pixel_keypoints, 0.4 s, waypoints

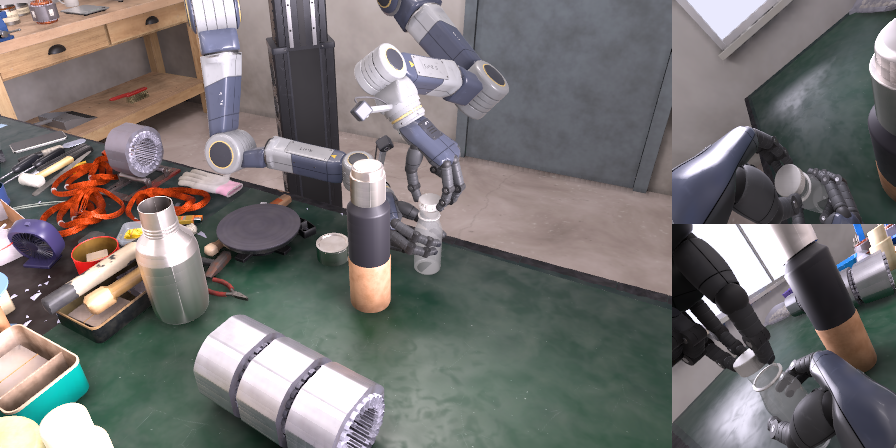R 182 28 997, 87 45 -20, -42 47 -77, 31, tips 15 24 123, 23 68 124, 6 71 125, -10 43 56, -22 42 50. L 165 -45 956, 4 87 50, -81 -27 53, 32, tips 16 -23 124, 24 -70 126, 6 -69 125, -10 -43 56, -22 -41 51. Camera 646, -5 -84 -55

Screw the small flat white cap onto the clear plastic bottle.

R540478501601515495595529507t500528490i499487496m500485495r500500500l501500501 L596368509584461501602468510t501483496i498510498m500508497r500500500l500500500
